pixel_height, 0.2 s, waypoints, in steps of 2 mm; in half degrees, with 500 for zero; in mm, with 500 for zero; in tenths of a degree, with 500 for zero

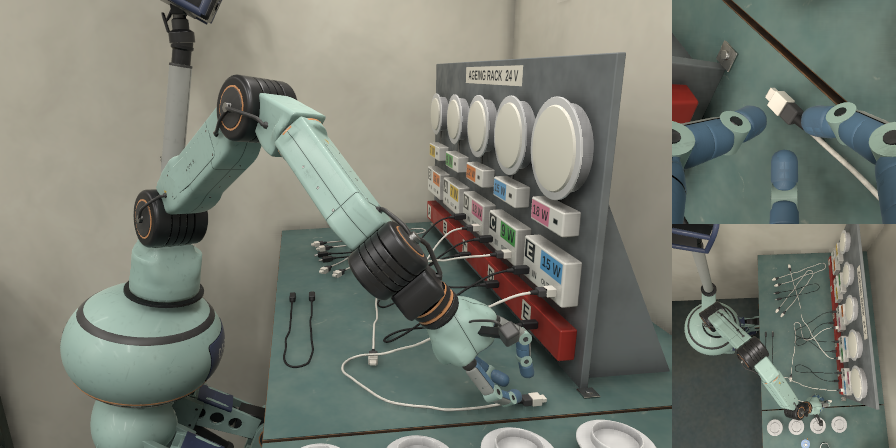R 223 411 607, 67 74 7, -74 67 -8, 26, tips 0 -21 147, 18 11 147, -18 11 147. Base. Camera 1252, -1 29 96, 100 4 0

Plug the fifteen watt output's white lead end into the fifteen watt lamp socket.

R522383417500499500501t500500500i500500500m500500500 B500500500
